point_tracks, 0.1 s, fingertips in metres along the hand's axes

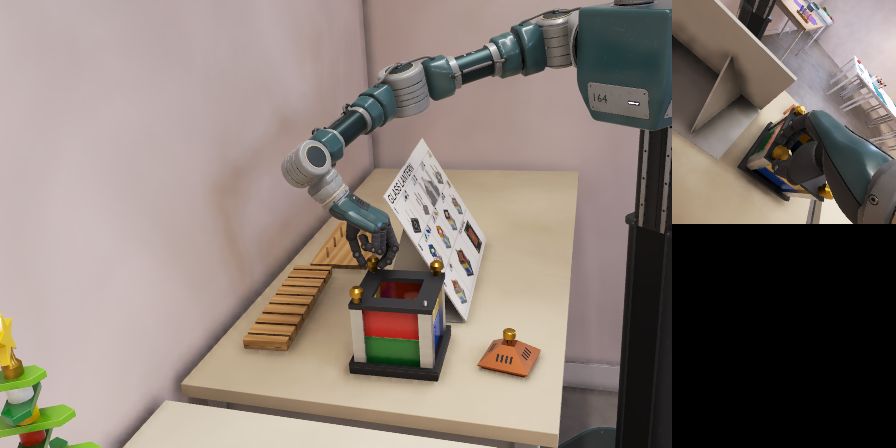R 68 68 1333, 9 93 35, 98 -2 -20, 23, tips 15 28 124, 24 67 125, 6 66 125, -9 40 64, -21 39 58. Base. Camera 714, -9 -93 -36
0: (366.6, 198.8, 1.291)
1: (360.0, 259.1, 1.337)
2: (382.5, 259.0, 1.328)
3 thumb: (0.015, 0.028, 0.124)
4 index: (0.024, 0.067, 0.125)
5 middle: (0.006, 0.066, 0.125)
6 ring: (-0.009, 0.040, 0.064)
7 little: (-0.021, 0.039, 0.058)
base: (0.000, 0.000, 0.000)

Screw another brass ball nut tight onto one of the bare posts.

0: (366.4, 198.9, 1.289)
1: (361.6, 260.9, 1.328)
2: (380.7, 257.0, 1.337)
3 thumb: (0.015, 0.030, 0.124)
4 index: (0.024, 0.063, 0.125)
5 middle: (0.006, 0.065, 0.125)
6 ring: (-0.010, 0.040, 0.066)
7 little: (-0.021, 0.039, 0.060)
